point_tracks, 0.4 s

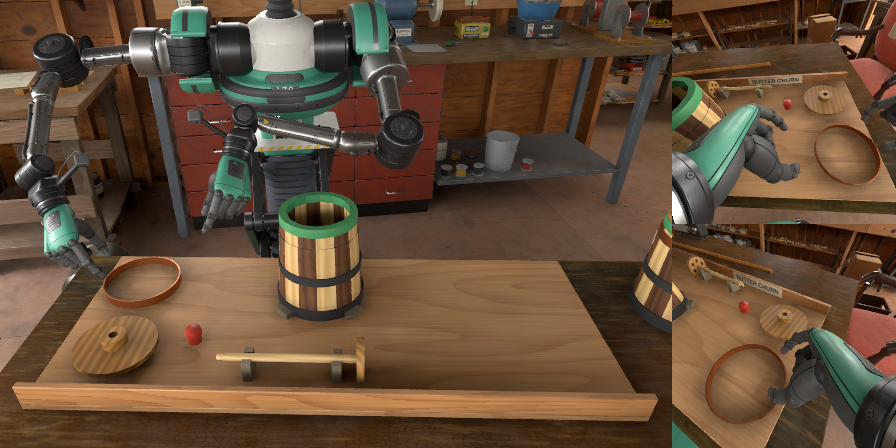R -473 78 1025, 49 68 54, 17 53 -83, 35, tips 15 11 124, 21 83 125, 6 37 69, -9 34 64, -20 35 59. L -263 -9 1037, -48 81 35, -30 -52 80, 34, tips 15 -11 124, 20 -83 126, 5 -37 68, -10 -35 64, -20 -35 58. Base. Camera 1440, -1 -86 -52
0: (54.5, 220.9, 0.960)
1: (104.3, 253.7, 1.048)
2: (98.5, 269.8, 1.002)
3: (0.015, 0.011, 0.124)
4: (0.021, 0.083, 0.125)
5: (0.006, 0.037, 0.069)
6: (-0.009, 0.034, 0.064)
7: (-0.020, 0.035, 0.059)
10: (230.2, 168.9, 0.995)
11: (205.1, 211.7, 1.058)
12: (207.7, 225.4, 1.015)
13: (0.015, -0.011, 0.124)
14: (0.020, -0.083, 0.126)
15: (0.005, -0.037, 0.068)
16: (-0.010, -0.035, 0.064)
17: (-0.020, -0.035, 0.058)
base: (0.000, 0.000, 0.000)

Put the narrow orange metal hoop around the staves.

0: (42.1, 230.9, 0.975)
1: (92.1, 262.4, 1.063)
2: (85.9, 278.6, 1.017)
3: (0.015, 0.010, 0.124)
6: (-0.010, 0.034, 0.063)
7: (-0.019, 0.035, 0.059)
10: (208.4, 209.6, 1.030)
11: (185.3, 248.3, 1.094)
12: (187.1, 263.2, 1.050)
13: (0.014, -0.010, 0.124)
14: (0.020, -0.083, 0.125)
16: (-0.010, -0.035, 0.063)
17: (-0.019, -0.035, 0.059)
